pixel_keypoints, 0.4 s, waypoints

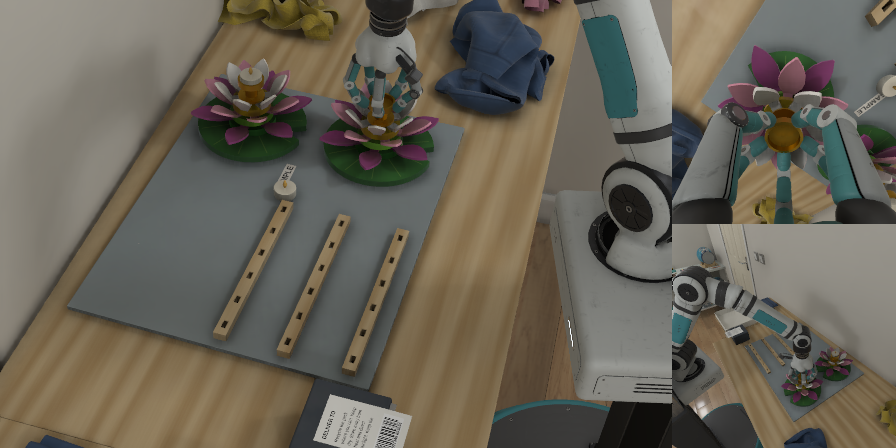R 78 -212 1803, -3 70 71, -87 -37 33, 41, tips 0 -29 145, 27 -9 145, 17 23 146, -17 23 145, -27 -9 145. Base. Camera 1246, 3 -71 -71

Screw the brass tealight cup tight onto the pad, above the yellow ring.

R548226500548326496541301503t500505498i491504496m494491495r505493497l510503496 B500500500
